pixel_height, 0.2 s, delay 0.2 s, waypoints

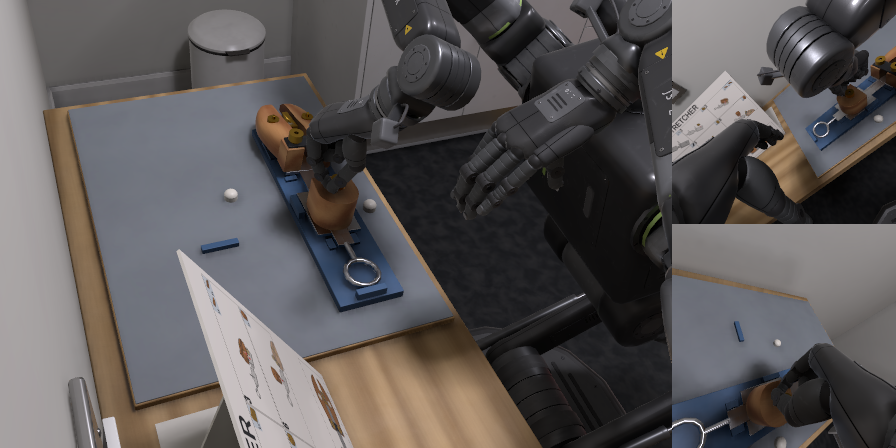R 51 623 713, 0 100 -1, -90 0 43, 0, tips 21 43 121, 17 51 122, 7 45 62, -10 43 56, -22 42 51. L 238 509 595, 0 100 0, 95 0 30, 96, tips 15 12 123, 21 -106 124, 4 -106 125, -13 -107 122, -28 -104 102. Camera 718, 6 70 71, 100 -9 0

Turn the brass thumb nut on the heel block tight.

R332181094500500500511t493483504i498515503m500499510r500497508l501498505 L509185208500500500500
